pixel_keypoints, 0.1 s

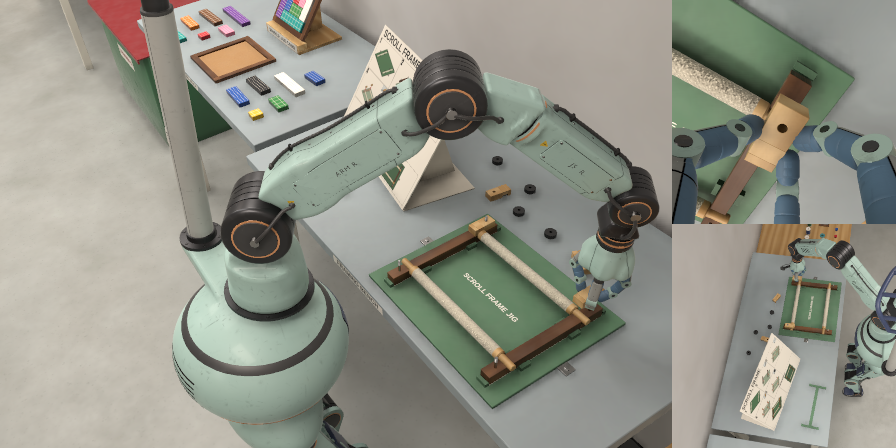R 474 132 1232, 4 69 72, 51 60 -61, 20, tips 0 -25 147, 11 9 143, -11 10 143. Base. Camera 1047, -10 -74 -66

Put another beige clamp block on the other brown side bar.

R769542502749600498759614505t500516493i503490499m498490499 B500500500
